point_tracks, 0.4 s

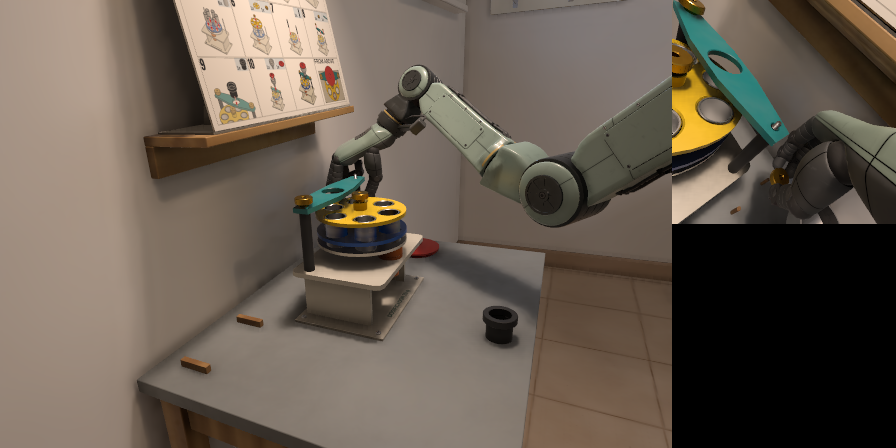R 40 -47 928, 0 92 38, -100 -3 6, 18, tips 20 37 148, 31 75 150, 8 75 149, -13 52 68. Camera 397, -6 -94 -32
0: (355.0, 144.3, 0.882)
1: (362.9, 200.8, 0.927)
2: (344.8, 200.3, 0.930)
3: (0.020, 0.037, 0.148)
4: (0.031, 0.075, 0.150)
5: (0.008, 0.075, 0.149)
6: (-0.013, 0.052, 0.068)

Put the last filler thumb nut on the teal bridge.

0: (370.6, 105.3, 0.844)
1: (375.0, 166.3, 0.888)
2: (363.8, 165.4, 0.895)
3: (0.021, 0.053, 0.144)
4: (0.030, 0.067, 0.148)
5: (0.007, 0.068, 0.147)
